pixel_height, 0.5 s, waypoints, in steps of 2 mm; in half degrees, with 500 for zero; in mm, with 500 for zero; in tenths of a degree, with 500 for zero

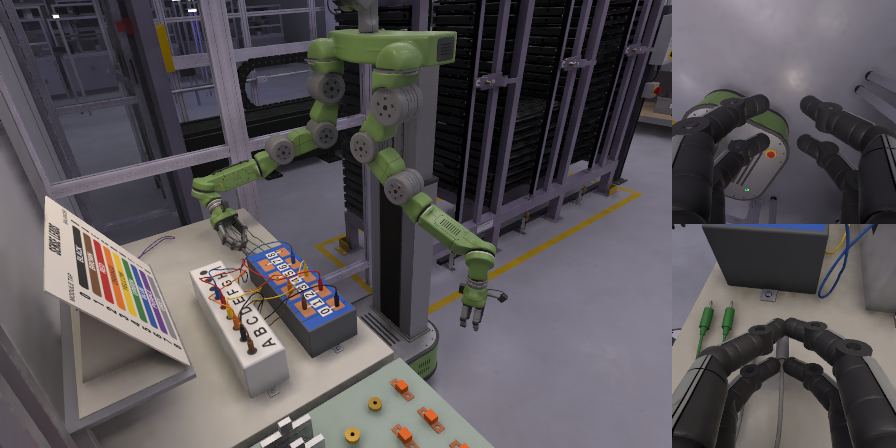R -366 701 1146, 55 59 -59, -73 0 -68, 0, tips 19 -4 147, 18 7 148, -18 6 147, -18 -11 148. L 382 917 956, 1 100 -1, -50 0 -87, 24, tips 18 20 146, 18 -20 147, -18 -20 147, -18 20 147. Base. Camera 1586, -3 49 87, 100 6 0

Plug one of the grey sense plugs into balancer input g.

R231229487532454545500t500511495i500482492m500485493r500517493 L471320335500500500499i500500500m500500500r500500500 B500500500
